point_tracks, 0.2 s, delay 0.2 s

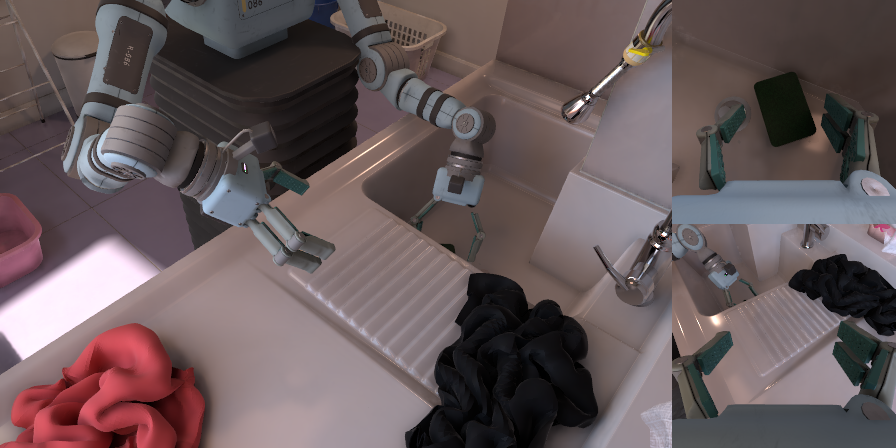R -28 -3 682, 75 36 55, 20 67 -71, 120. L 200 46 1009, -21 96 17, -94 -25 25, 96. Camera 1457, 0 -73 -69
0: (231.3, 183.2, 0.616)
1: (304.0, 186.2, 0.732)
2: (323.4, 260.7, 0.632)
10: (457.7, 185.1, 0.988)
11: (411.8, 239.8, 1.023)
12: (472.9, 255.8, 0.994)

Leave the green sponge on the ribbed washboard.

0: (231.5, 183.1, 0.616)
1: (304.1, 186.1, 0.732)
2: (323.5, 260.7, 0.632)
10: (455.1, 195.2, 0.999)
11: (410.5, 249.2, 1.037)
12: (470.9, 264.7, 1.007)
